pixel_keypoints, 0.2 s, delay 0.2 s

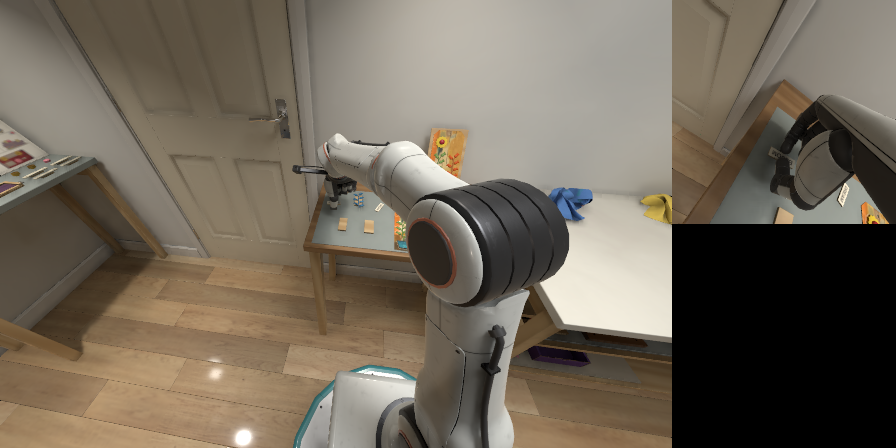R -4 -76 831, -1 72 69, 11 -69 72, 0, tips 24 50 155, 26 80 157, 9 64 92, -15 60 81, -31 59 74. Base. Camera 536, 0 -73 -69

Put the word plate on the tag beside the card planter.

R506430473504474480506471471t501505498i501495498m500500500r500500500l501500500 B500500500
